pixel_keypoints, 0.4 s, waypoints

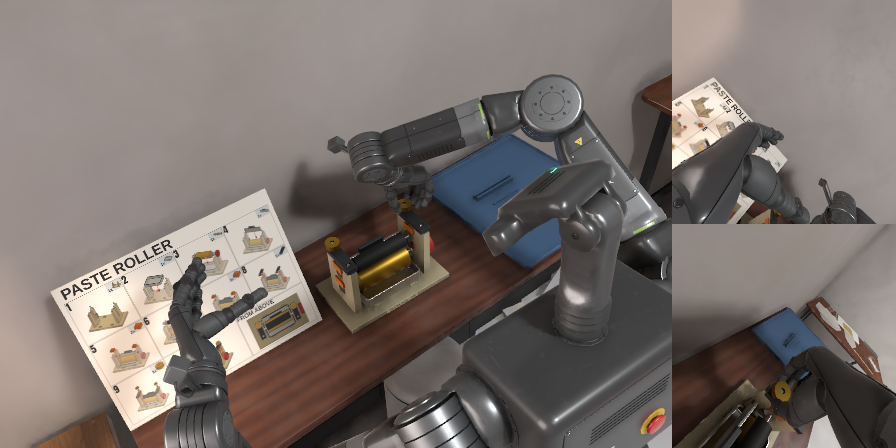R 139 -43 1233, 11 71 69, 66 -58 48, 22, tips 15 28 124, 21 65 126, 3 65 125, -13 59 122, -27 60 110. L -159 82 870, 51 -68 53, 85 31 -42, 96, tips 15 12 123, 21 -106 124, 4 -106 125, -13 -107 122, -28 -104 102. Base. Camera 1002, -11 -71 -69

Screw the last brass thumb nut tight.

R564399500562473502570463497t502508498i500494498m501497499r500500500l500500500 L337680500 B500500500
